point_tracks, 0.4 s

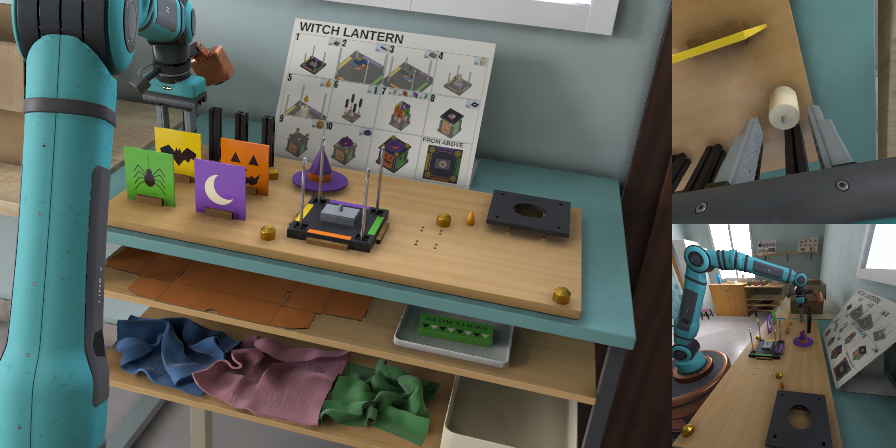R -304 -170 1510, -3 85 52, -94 -20 27, 44. Camera 607, 7 -90 -44
0: (172.2, 75.7, 1.447)
1: (191.8, 137.7, 1.501)
2: (162.6, 132.2, 1.518)

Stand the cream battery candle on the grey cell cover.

0: (172.3, 88.5, 1.457)
1: (191.8, 149.7, 1.511)
2: (162.8, 144.1, 1.528)
